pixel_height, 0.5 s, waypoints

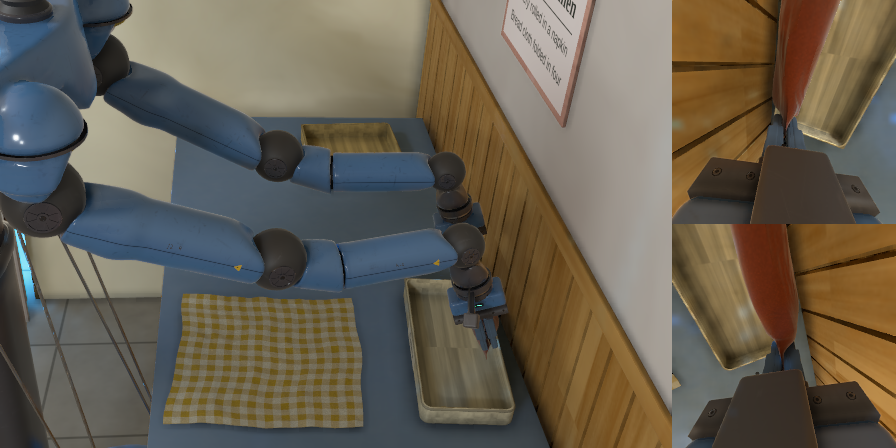R 341 1052 1175, 35 94 1, 94 -35 1, 7. L 338 1051 1411, 35 94 1, -94 35 -1, 8. Base. Camera 1201, 4 57 82, 100 -6 0

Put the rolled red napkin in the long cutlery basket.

R484366079501499482498 L466287079500499482499 B500500500
